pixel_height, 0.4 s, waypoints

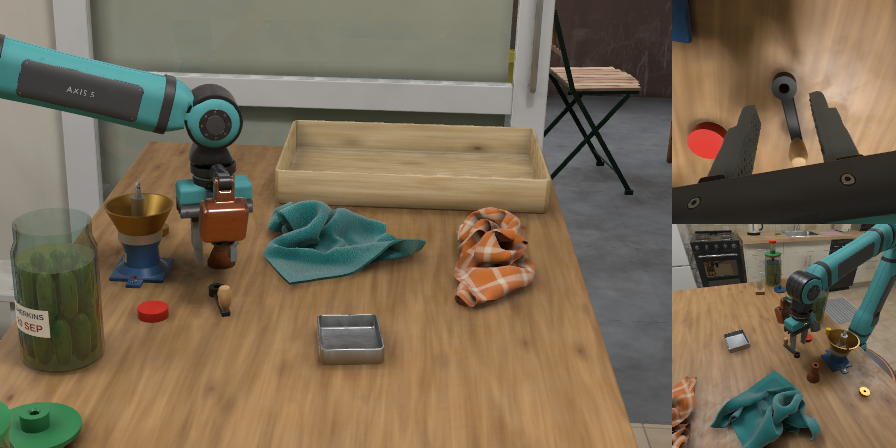R -179 698 1608, 0 100 0, 96 0 28, 42. Camera 767, 1 37 93, 100 -1 0

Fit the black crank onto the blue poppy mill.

R216285015500500500500
